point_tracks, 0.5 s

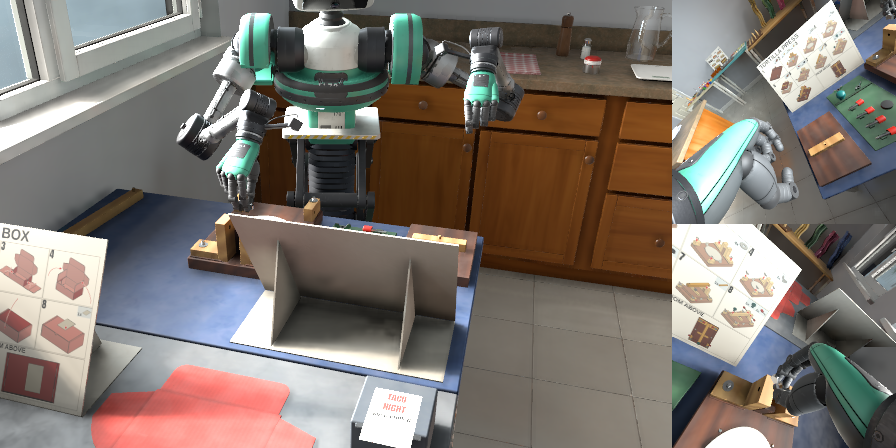R -199 -44 1412, 0 89 46, -38 42 -82, 7, tips 15 34 124, 24 57 126, 7 56 125, -10 43 56, -22 42 51. L 315 -216 1501, 0 89 46, 22 -45 87, 15, tips 18 -26 107, 17 -68 108, 6 -43 74, -10 -40 66, -21 -40 59. Base. Camera 1542, 0 -89 -46
0: (241.3, 152.2, 1.357)
1: (247.8, 200.7, 1.423)
2: (241.7, 205.6, 1.401)
3: (0.015, 0.034, 0.124)
4: (0.024, 0.057, 0.126)
5: (0.007, 0.056, 0.125)
6: (-0.010, 0.043, 0.056)
7: (-0.022, 0.042, 0.051)
10: (474.1, 80.4, 1.446)
11: (469.1, 128.6, 1.516)
12: (468.5, 133.4, 1.486)
13: (0.018, -0.026, 0.107)
14: (0.017, -0.068, 0.108)
15: (0.006, -0.043, 0.074)
16: (-0.010, -0.040, 0.066)
17: (-0.021, -0.040, 0.059)
base: (0.000, 0.000, 0.000)

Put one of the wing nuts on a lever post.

0: (195.3, 158.2, 1.394)
1: (203.7, 205.8, 1.457)
2: (197.3, 209.1, 1.443)
3: (0.016, 0.047, 0.120)
4: (0.023, 0.050, 0.123)
5: (0.006, 0.051, 0.123)
7: (-0.021, 0.041, 0.052)
10: (474.0, 80.5, 1.446)
11: (469.1, 128.6, 1.517)
12: (468.5, 133.4, 1.486)
17: (-0.021, -0.040, 0.058)
